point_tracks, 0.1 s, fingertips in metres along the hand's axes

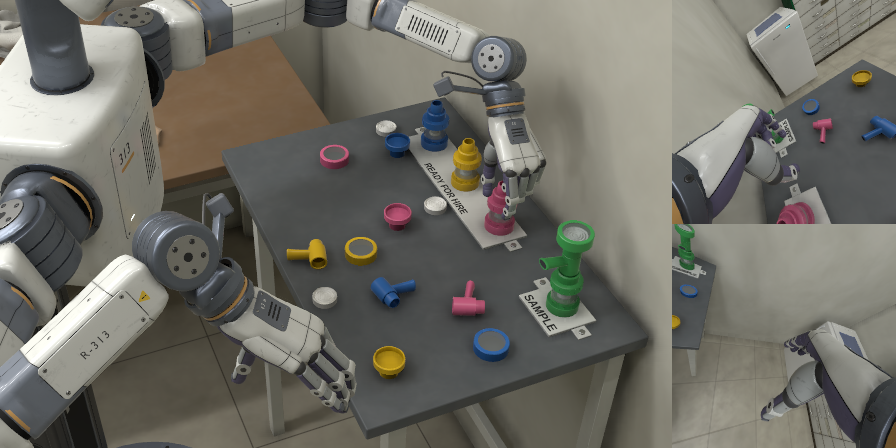R -49 171 1122, 1 75 66, 99 9 -11, 96, tips 15 -12 123, 21 106 124, 4 106 125, -13 107 122, -28 104 102. L 256 -36 1611, -10 79 60, -36 -59 72, 31, tips 15 -14 124, 15 -76 125, 6 -44 74, -10 -40 66, -21 -39 60. Base. Camera 1186, -1 -75 -66
0: (285.9, 302.2, 1.043)
1: (238.8, 373.6, 1.129)
2: (342.7, 384.4, 1.115)
3 thumb: (0.015, -0.012, 0.123)
4 index: (0.021, 0.106, 0.124)
5 middle: (0.004, 0.106, 0.125)
6 ring: (-0.013, 0.107, 0.122)
7 little: (-0.028, 0.104, 0.102)
10: (512.6, 136.3, 1.538)
11: (489.4, 191.2, 1.629)
12: (504.8, 209.9, 1.592)
13 thumb: (0.015, -0.014, 0.124)
14 index: (0.015, -0.076, 0.125)
15 middle: (0.006, -0.044, 0.074)
16 ring: (-0.010, -0.040, 0.066)
17 little: (-0.021, -0.039, 0.060)
base: (0.000, 0.000, 0.000)

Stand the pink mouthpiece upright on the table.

0: (285.5, 302.6, 1.043)
1: (238.4, 373.8, 1.129)
2: (342.4, 384.7, 1.115)
10: (512.3, 162.8, 1.520)
11: (487.0, 217.3, 1.609)
12: (496.6, 235.3, 1.574)
13 thumb: (0.015, -0.017, 0.124)
14 index: (0.015, -0.075, 0.125)
15 middle: (0.007, -0.044, 0.074)
16 ring: (-0.010, -0.041, 0.066)
17 little: (-0.022, -0.039, 0.059)
